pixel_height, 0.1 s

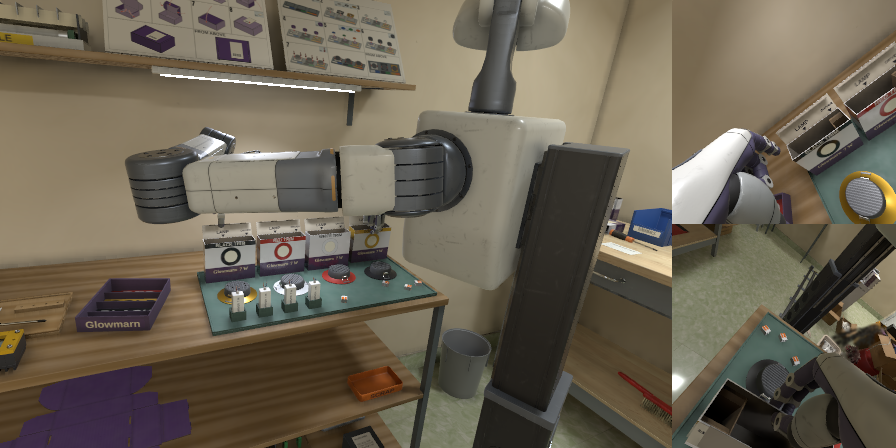R 166 428 1289, 0 99 11, 40 10 -91, 0, tips 15 41 124, 24 52 125, 6 53 125, -10 43 56, -22 42 51. L -289 313 966, 0 100 0, 42 0 -91, 72, tips 15 12 123, 15 -105 124, 6 -43 75, -10 -40 66, -21 -39 60. Camera 564, 2 31 95, 100 -7 0

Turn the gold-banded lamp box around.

R373230130500500500500t501515494i497492497m499494497r500500500l501499501 L217215252500500500501t500500500i500500501m500499500r500500501l500500500
